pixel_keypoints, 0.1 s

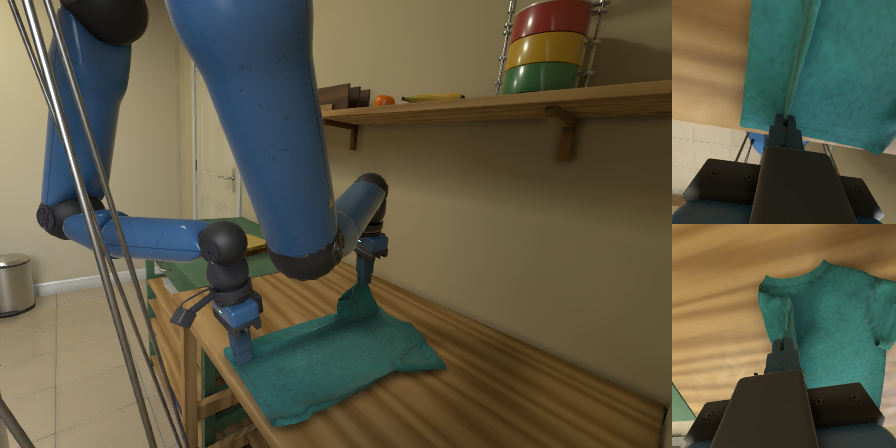R 69 133 767, -3 93 36, 60 30 -74, 3. L -173 243 580, 5 95 31, 66 21 -73, 4. Base. Camera 397, 8 -98 -21

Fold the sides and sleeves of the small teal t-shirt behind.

R523500522518565521525572515 L397610500410700496403688503 B500500500
